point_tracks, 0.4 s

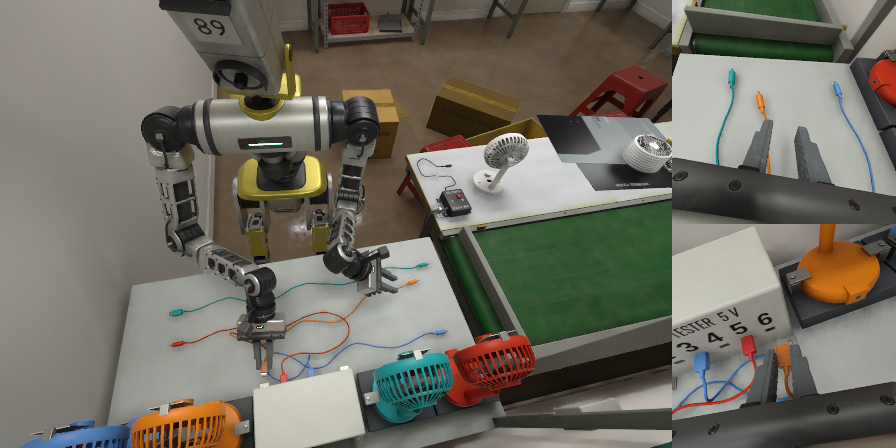R -177 343 750, 2 99 14, -100 2 -5, 16. L 161 171 863, 75 41 53, -7 83 -55, 27. Base. Camera 885, 2 -55 -83
0: (260.8, 316.1, 0.733)
1: (270.6, 361.7, 0.751)
2: (256.1, 362.4, 0.749)
10: (362.2, 269.1, 0.800)
11: (392.0, 290.9, 0.850)
12: (391.4, 275.5, 0.876)
base: (0.000, 0.000, 0.000)

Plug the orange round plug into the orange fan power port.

0: (259.7, 325.3, 0.733)
1: (271.9, 369.4, 0.753)
2: (263.8, 371.1, 0.751)
10: (382.9, 269.8, 0.824)
11: (411.3, 282.7, 0.887)
12: (406.1, 268.4, 0.912)
